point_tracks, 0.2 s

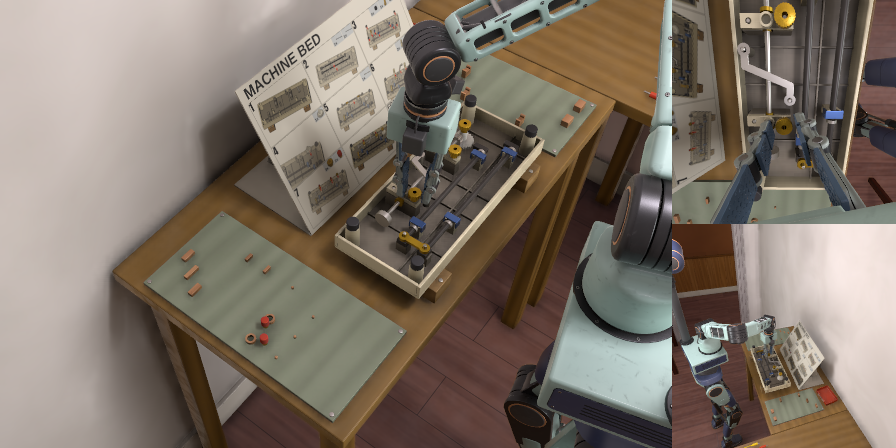R 130 -61 1289, 0 61 79, 93 30 -23, 30. Base. Camera 1093, -1 -61 -79
0: (420.5, 134.6, 1.194)
1: (399.9, 181.4, 1.295)
2: (429.0, 190.2, 1.283)
base: (0.000, 0.000, 0.000)

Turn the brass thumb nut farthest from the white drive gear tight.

0: (420.6, 135.0, 1.193)
1: (399.2, 186.8, 1.288)
2: (429.6, 184.7, 1.290)
